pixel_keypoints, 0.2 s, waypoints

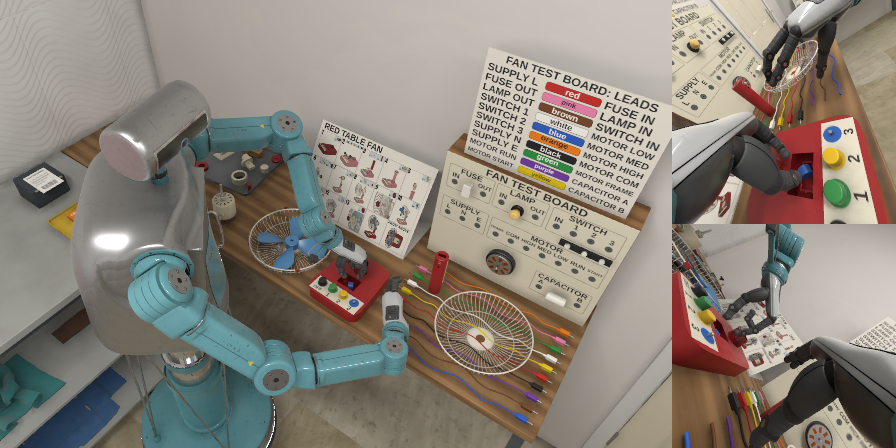R 163 213 1467, 29 4 96, -9 -99 7, 96, tips 15 -12 123, 21 106 124, 4 106 125. L 45 146 1563, -2 70 71, -100 -4 1, 12, tips 15 -28 124, 15 -66 125, 7 -43 74. Base. Camera 1281, 2 -70 -71

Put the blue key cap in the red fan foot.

R551624500t500500500i500500500 L516536504510577505518578504t500497499i500502500m500500500
